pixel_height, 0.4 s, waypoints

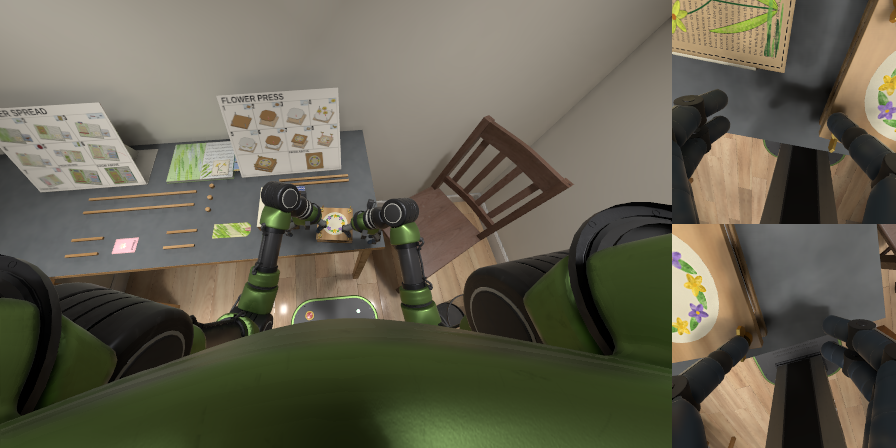R 84 730 285, -5 100 2, 98 6 -18, 58, tips 0 -38 145, 12 38 146, -12 37 147. L -105 723 305, -15 99 -2, 98 15 10, 79, tips 0 44 146, 12 -52 147, -12 -52 147. Base. Camera 782, 0 91 41, 100 0 0

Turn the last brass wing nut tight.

R359238032497500494516t500484502i500500500m500500500 L306229058500500500537t500537492i500500500m500499500 B500500500
